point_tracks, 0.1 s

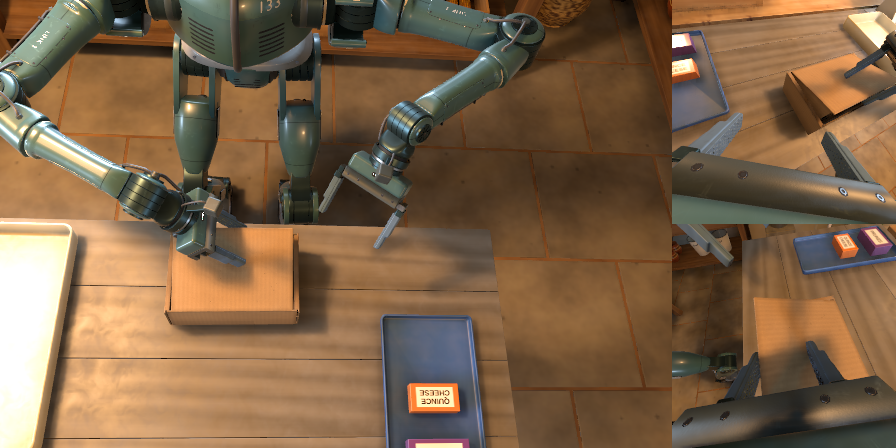R -178 36 1143, 62 39 68, 4 85 -52, 60. L 29 -1 1140, -46 81 36, -82 -54 18, 110. Base. Camera 1176, 9 -43 -90
0: (185.7, 217.0, 1.061)
1: (238.2, 224.2, 1.163)
2: (236.3, 262.6, 1.122)
10: (383.4, 166.5, 1.096)
11: (322.0, 203.1, 1.151)
12: (381.1, 242.1, 1.128)
base: (0.000, 0.000, 0.000)

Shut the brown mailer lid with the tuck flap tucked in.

0: (186.3, 218.5, 1.068)
1: (238.4, 217.0, 1.182)
2: (235.6, 274.2, 1.119)
10: (383.5, 167.0, 1.096)
11: (322.1, 203.6, 1.152)
12: (381.1, 242.5, 1.128)
